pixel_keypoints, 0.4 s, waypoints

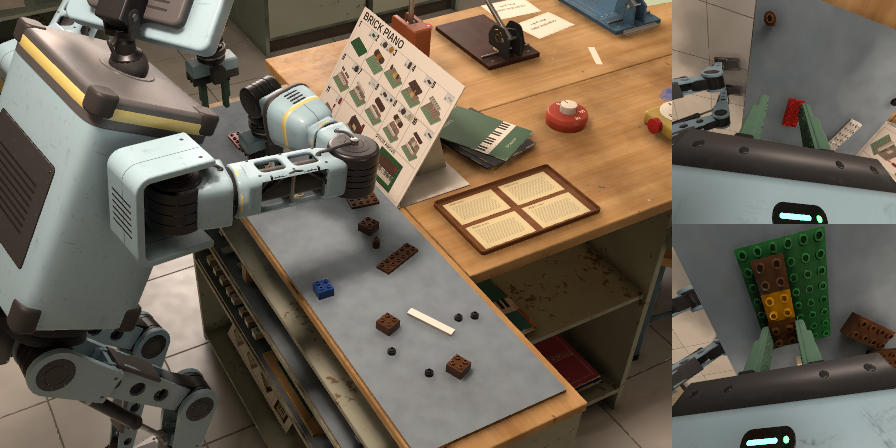R -145 -114 1971, 3 70 71, 86 -38 33, 30. L -282 -281 2090, 0 77 63, 87 -32 39, 40. Base. Camera 1993, 0 -78 -63

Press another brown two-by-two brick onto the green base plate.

R431357508431427505439423501 L375253500
